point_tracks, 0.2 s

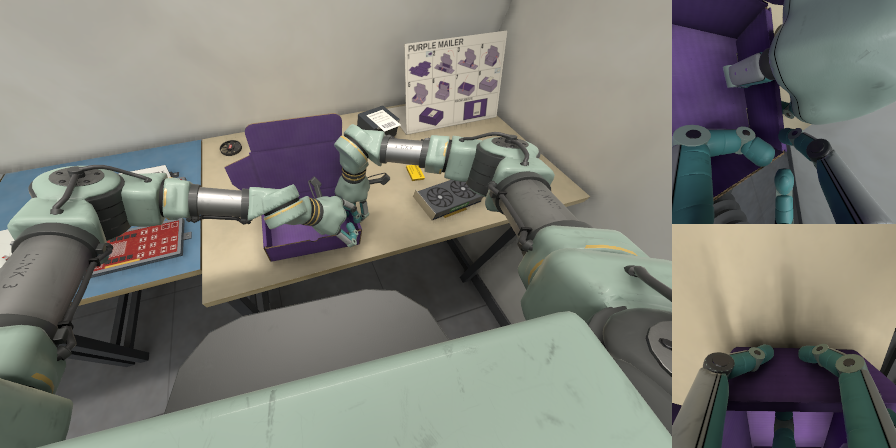R 44 -35 750, 0 57 82, -27 79 -55, 23, tips 0 -22 146, 20 16 146, -9 5 146. L 50 -9 659, 65 10 75, 47 -83 -30, 10, tips 0 1 147, 16 -10 109, -17 -9 108. Base. Head -13 55. Camera 629, 0 -57 -82
0: (351.9, 183.0, 0.651)
1: (351.5, 205.7, 0.762)
2: (348.0, 216.9, 0.738)
3: (0.000, -0.022, 0.146)
4: (0.020, 0.016, 0.146)
5: (-0.009, 0.005, 0.146)
10: (322.5, 213.6, 0.569)
11: (356.8, 214.7, 0.655)
12: (351.1, 224.3, 0.664)
13: (0.000, 0.001, 0.147)
14: (0.016, -0.010, 0.109)
15: (-0.017, -0.009, 0.108)
base: (0.000, 0.000, 0.000)
head: (-0.221, 0.964)

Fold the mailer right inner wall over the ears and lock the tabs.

0: (351.7, 183.8, 0.654)
1: (350.7, 208.3, 0.761)
2: (348.4, 215.5, 0.745)
3: (0.000, -0.021, 0.146)
4: (0.016, 0.018, 0.145)
5: (0.001, 0.000, 0.140)
10: (320.6, 218.6, 0.583)
11: (354.9, 217.8, 0.670)
12: (346.1, 232.2, 0.681)
13: (0.000, -0.026, 0.126)
14: (0.016, -0.009, 0.109)
15: (-0.017, -0.010, 0.108)
head: (-0.219, 0.963)
